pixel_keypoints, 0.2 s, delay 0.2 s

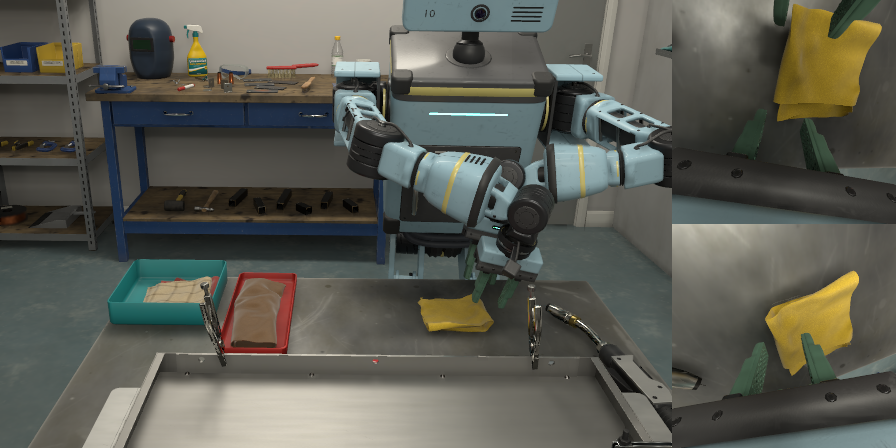R 292 140 1292, -22 80 56, -97 -22 -7, 40. L 295 105 1393, -23 96 18, -97 -22 -4, 41. Base. Camera 659, 1 -93 -36

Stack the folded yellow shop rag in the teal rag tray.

R667526497665604497635598499 L652484495628567496656573494 B500500500
